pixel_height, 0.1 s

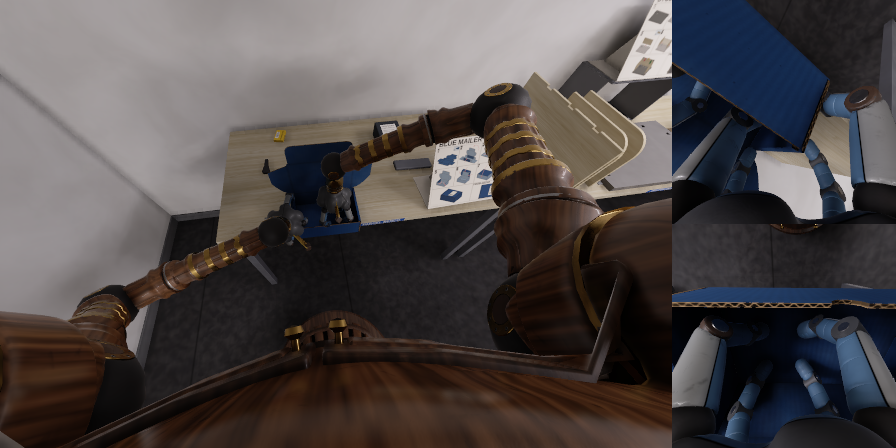R -6 790 494, 0 100 0, -80 0 60, 60, tips 0 -41 179, 40 -2 179, -1 39 179, -41 2 179. L -174 763 460, -1 78 62, -1 62 -78, 110, tips 0 53 179, 19 -1 179, 0 -78 179, -52 0 178. Base. Camera 811, 0 87 50, 100 0 0

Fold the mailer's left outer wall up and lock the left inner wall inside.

R330216010500500500504t500499501i501506501m500502501r499496502 L288219042496498499485t500500501i498502499m500513500r499500500 B500500499
